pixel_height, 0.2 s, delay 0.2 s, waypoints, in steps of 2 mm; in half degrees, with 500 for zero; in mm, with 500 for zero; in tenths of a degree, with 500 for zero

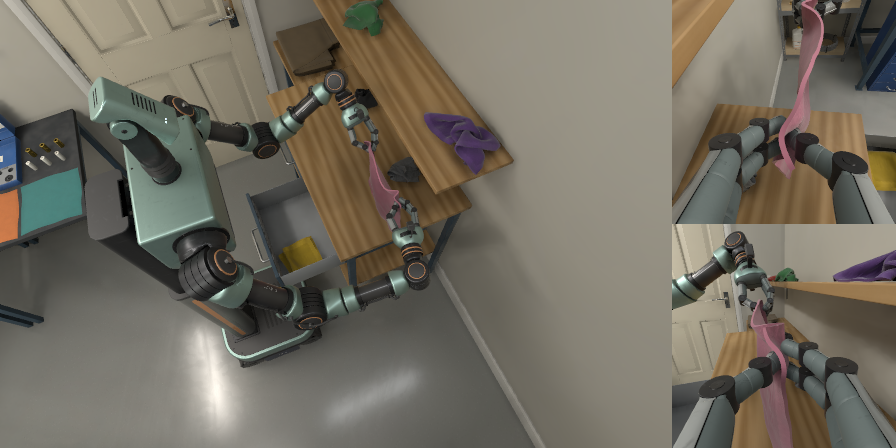R 131 1045 572, -13 7 99, 99 -5 13, 0, tips 0 -8 146, 12 5 149, -12 4 146. L 48 1040 790, 44 66 -61, -87 13 -48, 0, tips 0 8 146, 12 -5 148, -12 -4 147. Base. Camera 2148, -6 90 44, 100 6 0

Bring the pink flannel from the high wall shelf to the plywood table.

R403211534499500501500t500524487i500478489m500483491 L372153535499500500501t500476486i500521489m500518490 B500501500
